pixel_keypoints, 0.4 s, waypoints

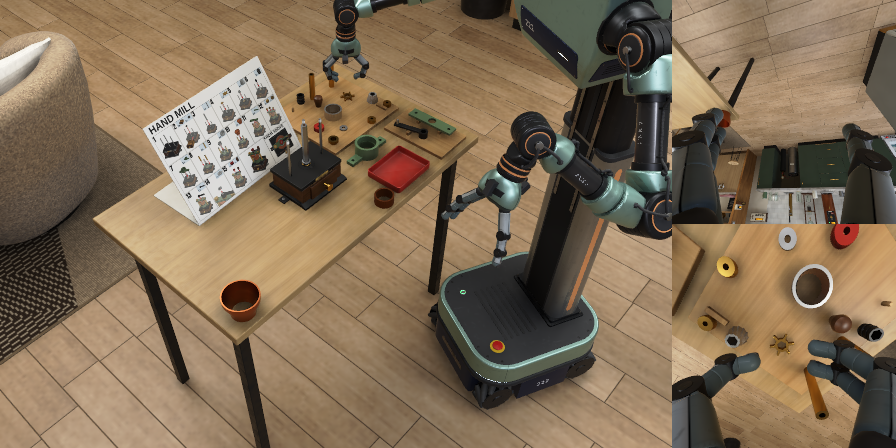R 31 -454 2182, 1 69 72, -100 2 0, 46, tips 0 -32 129, 12 31 131, -12 31 131. L 274 23 1387, -37 79 50, 51 62 -60, 126, tips 0 75 145, 12 -74 147, -12 -74 147. Base. Camera 1382, -2 -69 -73

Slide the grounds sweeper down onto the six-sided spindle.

R508252531519301526497296534t500500501i500500500m500499500 L664443500 B500500500
